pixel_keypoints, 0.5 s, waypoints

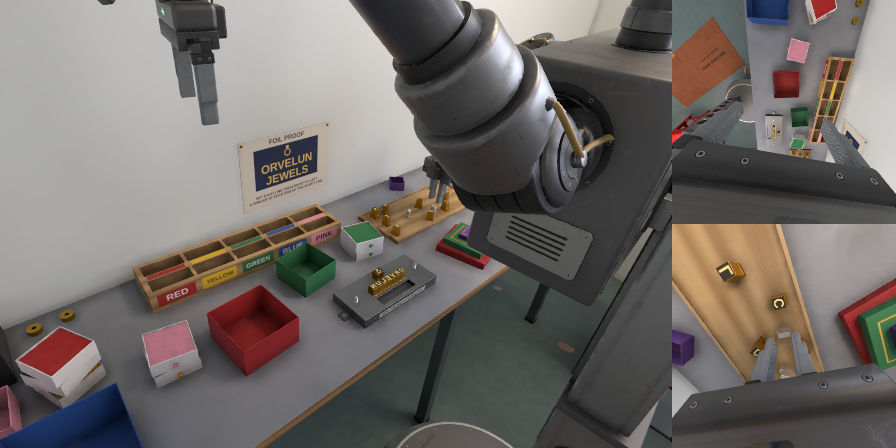R 314 -84 1301, -4 83 55, 53 49 -69, 22. L -185 -165 553, -4 83 56, -49 -50 71, 110. Base. Camera 703, 4 -83 -55

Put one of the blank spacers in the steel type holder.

R603421514 L347163500 B500500500
